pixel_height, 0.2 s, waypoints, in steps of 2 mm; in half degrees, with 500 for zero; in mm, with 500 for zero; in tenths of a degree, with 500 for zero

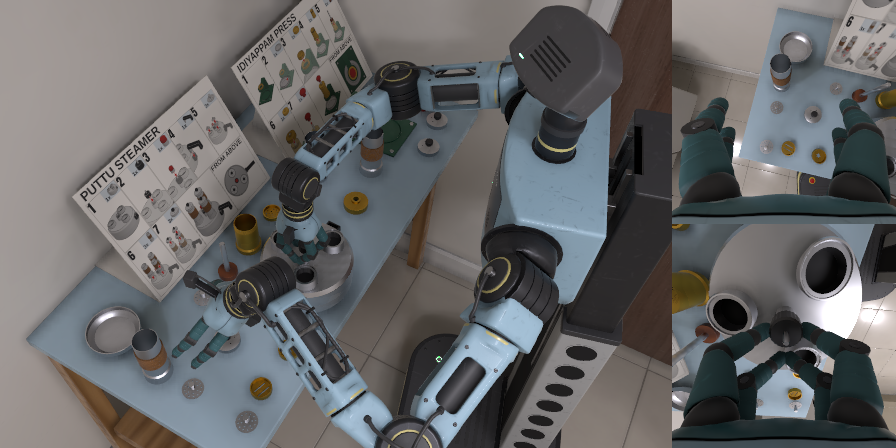R -73 1137 818, 0 100 0, 91 0 -40, 25, tips 19 -18 130, 19 23 131, -19 6 130, -19 -3 130. L -225 1011 577, -55 82 17, 30 0 95, 112, tips 19 66 131, 19 -66 131, -19 -66 131, -19 66 131. Base. Camera 2022, 0 79 62, 100 0 0

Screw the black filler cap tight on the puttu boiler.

R296247442500579500485t500526487i499459477m500463471r500537469 L203322506t500500500i500500500m500500500r500500500
